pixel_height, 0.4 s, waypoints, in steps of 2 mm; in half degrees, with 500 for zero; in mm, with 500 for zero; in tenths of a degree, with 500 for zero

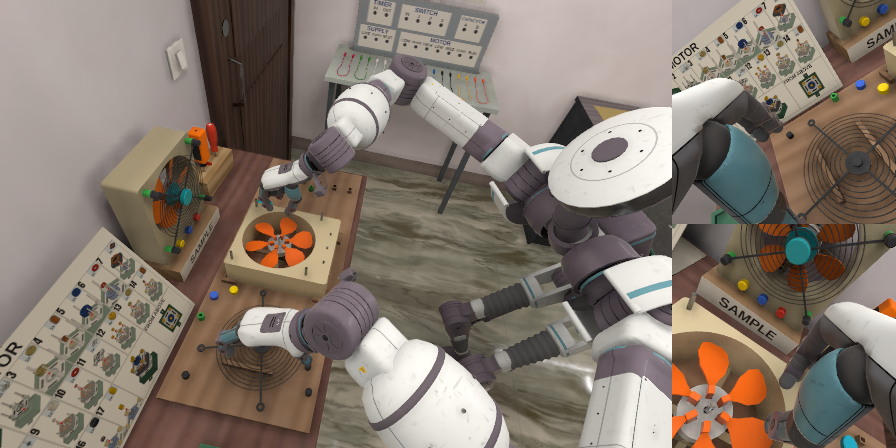R -77 722 688, -3 100 7, -98 -4 18, 17, tips 21 32 154, 23 83 155, 9 55 88. L -51 679 273, 0 100 0, 98 0 -18, 119, tips 22 14 152, 30 -130 154, 6 -130 154. Base. Camera 1697, 8 74 66, 99 -11 0

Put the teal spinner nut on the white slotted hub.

R270188493497467498507t500496500i500505500m499500504 L268349509500500500500
